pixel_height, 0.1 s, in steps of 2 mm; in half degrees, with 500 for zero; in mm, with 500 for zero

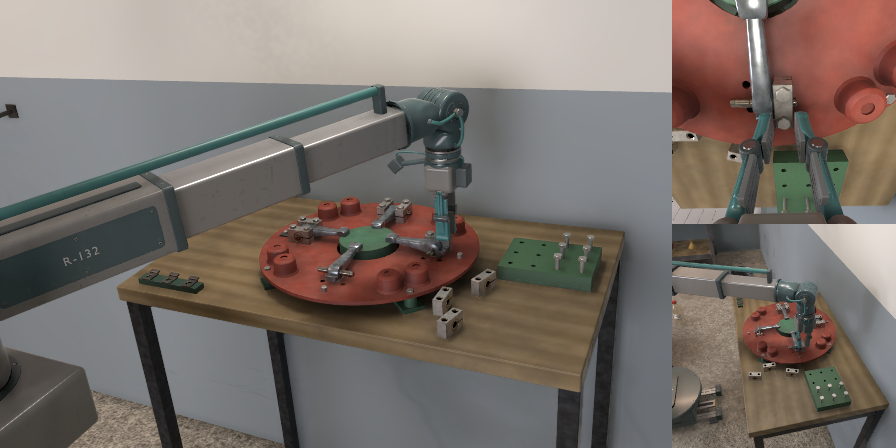R 150 570 1212, 0 100 0, 44 0 90, 22. Camera 1468, -4 41 91, 100 9 0

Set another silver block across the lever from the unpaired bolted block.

R447223455500503500535
